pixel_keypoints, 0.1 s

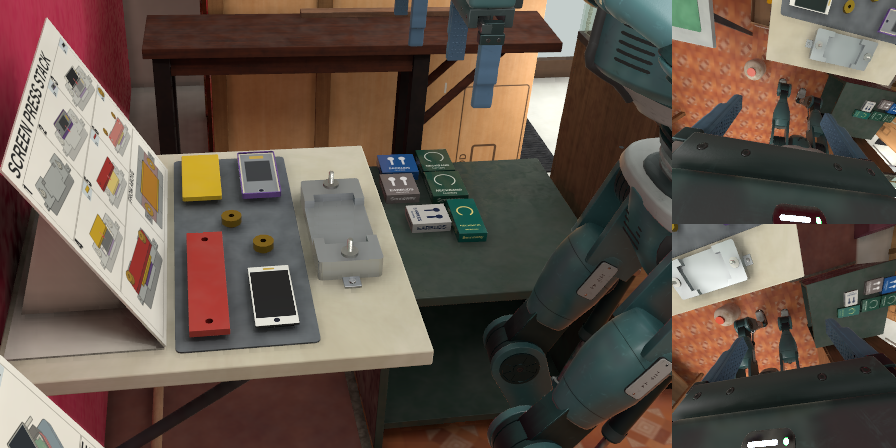R 108 -303 1346, -4 82 57, -12 -57 82, 110. L 146 -168 990, -4 82 57, -12 -57 82, 110. Base. Camera 759, 3 -82 -57

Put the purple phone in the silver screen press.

R578109500579223500563174500 L644125500617236500645312500 B553500500
